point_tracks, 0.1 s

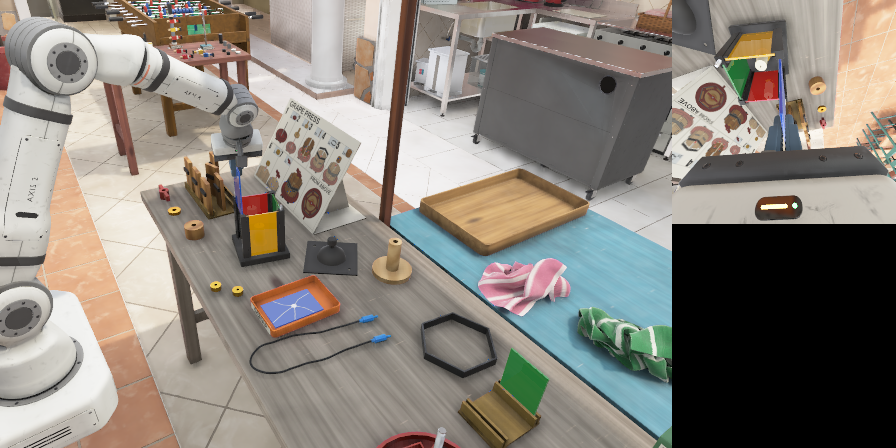R -248 -133 1204, -18 52 84, -94 16 -31, 3. Camera 810, 4 -84 -55
0: (236.0, 137.3, 1.103)
1: (240.1, 168.8, 1.207)
2: (230.7, 170.0, 1.200)

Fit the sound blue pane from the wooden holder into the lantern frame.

0: (236.4, 141.9, 1.110)
1: (239.7, 172.9, 1.213)
2: (231.7, 174.0, 1.207)
